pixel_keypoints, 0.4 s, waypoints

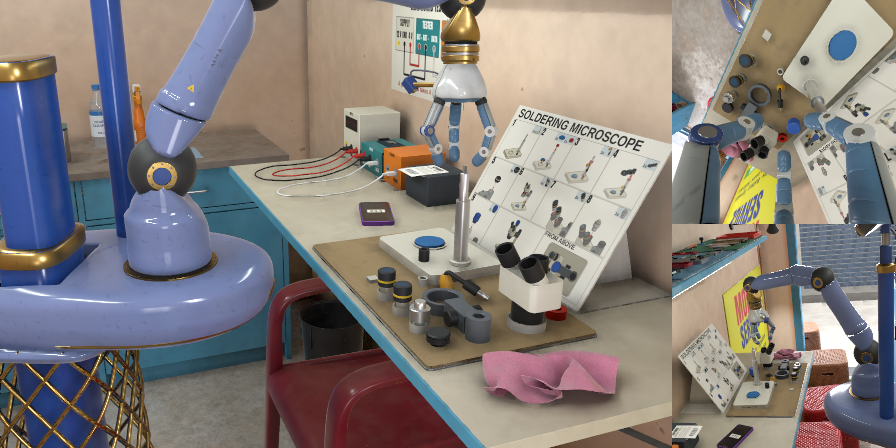R 200 -112 1162, 0 98 22, 89 -10 43, 53, tips 0 -35 147, 30 17 146, -30 17 147. Base. Camera 507, -1 -95 -32

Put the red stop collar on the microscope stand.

R641293450613409469664410426t500500500i500500500m500500500 B500500500
